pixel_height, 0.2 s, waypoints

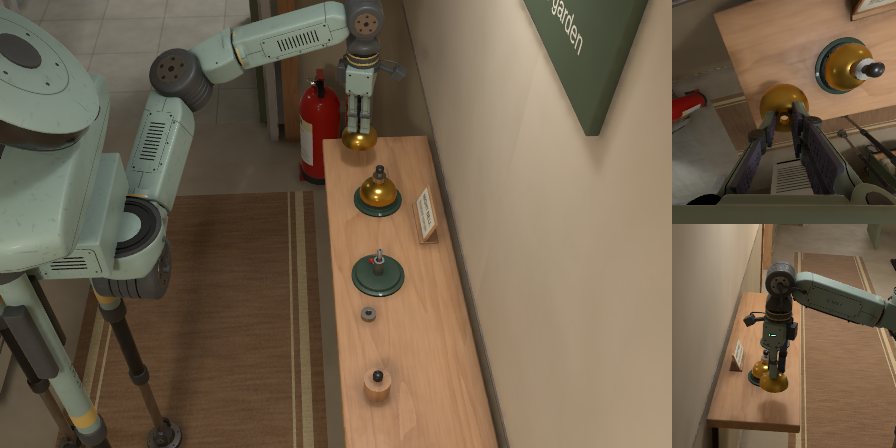R 58 934 1149, 0 100 0, -18 0 -98, 20. Camera 1049, 1 74 68, 100 -1 0

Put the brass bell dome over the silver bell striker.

R359111136500500500480
